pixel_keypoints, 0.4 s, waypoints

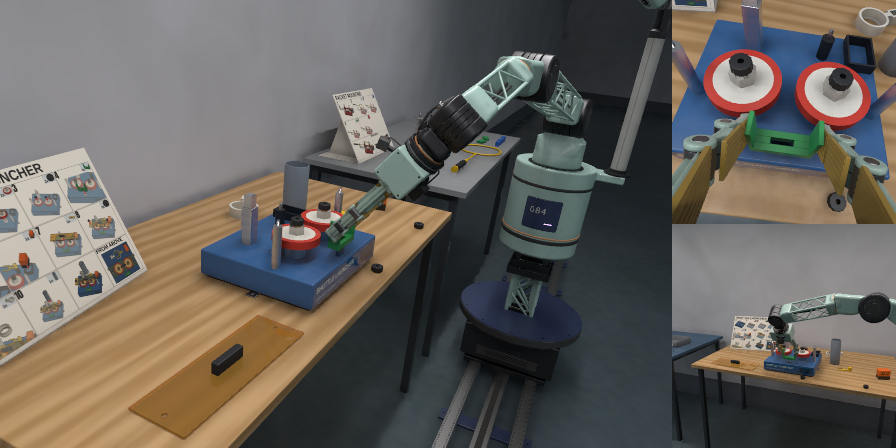R 22 2 1207, -63 58 52, 44 -29 85, 80. Base. Camera 570, 9 -93 -36

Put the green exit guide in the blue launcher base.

R543452501500509504517491498 B500500500
